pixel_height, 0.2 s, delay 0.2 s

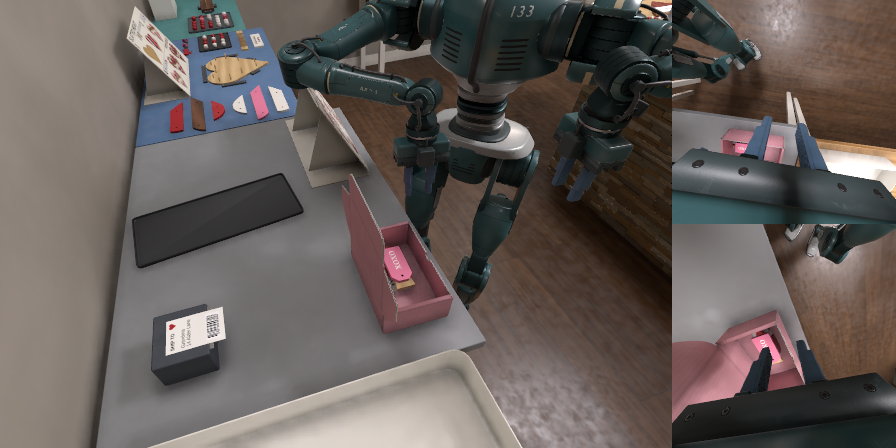R 158 576 671, 1 99 -17, 99 1 12, 35. L 396 469 535, -1 100 0, 21 1 -98, 34. Base. Camera 756, -4 71 70, 100 5 0

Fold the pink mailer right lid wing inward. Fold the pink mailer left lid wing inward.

R417188181500500500500 L567186287500500500500 B499555436
